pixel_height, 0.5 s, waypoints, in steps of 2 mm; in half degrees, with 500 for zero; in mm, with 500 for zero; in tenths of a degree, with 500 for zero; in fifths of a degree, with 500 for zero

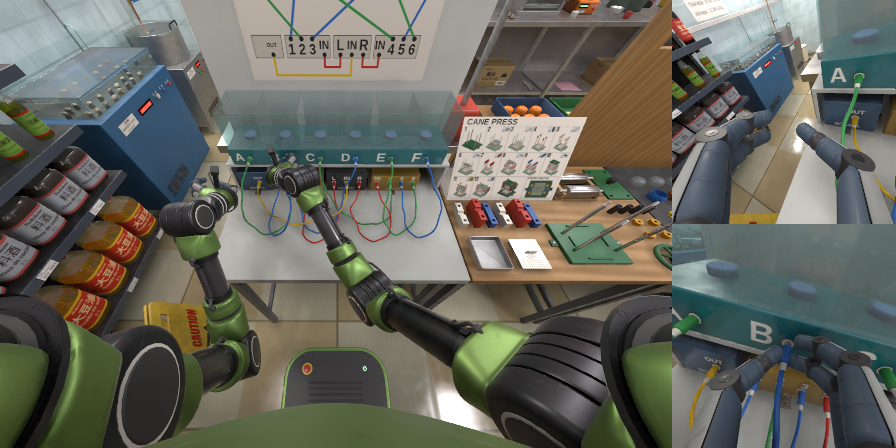R -182 510 619, -12 35 93, 94 -27 22, 8, tips 0 -9 146, 12 20 147, -12 11 145. L -364 475 474, -54 34 77, 82 40 40, 27, tips 0 22 146, 12 -21 147, -12 -21 147. Base. Head 0 55. Camera 1503, 0 82 57, 100 0 0

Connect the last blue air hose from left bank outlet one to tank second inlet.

R282160497500500483492t500514494i500499500m500480490 L211184514500500500499t500500500i500500500m500500500 B500500500
